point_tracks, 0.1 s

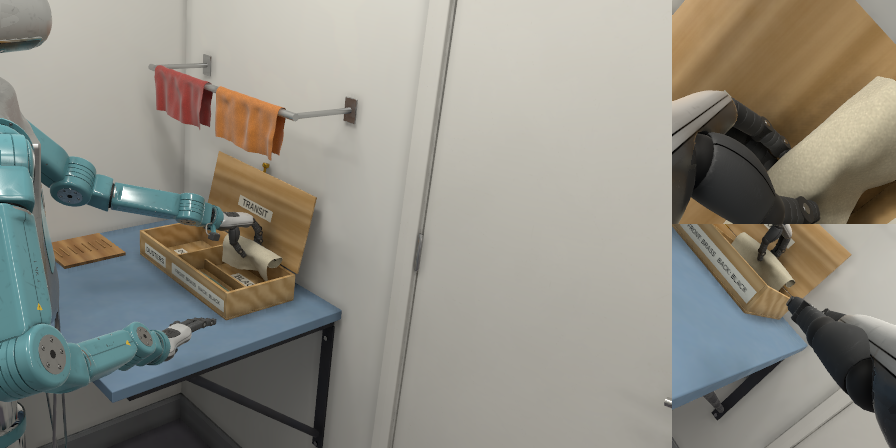R -316 289 1477, 10 73 68, 43 -65 63, 30, tips 56 104 74, 27 144 97, 5 154 102. L -231 63 1927, 24 77 59, -73 54 -41, 32, tips 16 -21 125, 21 -68 126, 4 -67 126. Base. Camera 1675, 9 -93 -36
0: (167.1, 326.0, 1.395)
1: (175.5, 372.0, 1.461)
2: (189.0, 353.4, 1.492)
3: (0.056, 0.104, 0.074)
4: (0.027, 0.144, 0.097)
5: (0.005, 0.154, 0.102)
10: (235.2, 211.4, 1.856)
11: (241.9, 251.6, 1.916)
12: (257.1, 240.9, 1.937)
13: (0.016, -0.021, 0.125)
14: (0.021, -0.068, 0.126)
15: (0.004, -0.067, 0.126)
base: (0.000, 0.000, 0.000)

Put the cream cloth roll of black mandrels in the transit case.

0: (166.9, 326.0, 1.395)
1: (175.4, 371.9, 1.461)
2: (188.8, 353.4, 1.492)
4: (0.027, 0.144, 0.096)
5: (0.005, 0.153, 0.101)
10: (234.8, 212.6, 1.856)
11: (243.7, 251.3, 1.919)
12: (254.7, 243.6, 1.934)
13: (0.018, -0.058, 0.112)
14: (0.020, -0.045, 0.118)
15: (0.004, -0.054, 0.121)
base: (0.000, 0.000, -0.001)
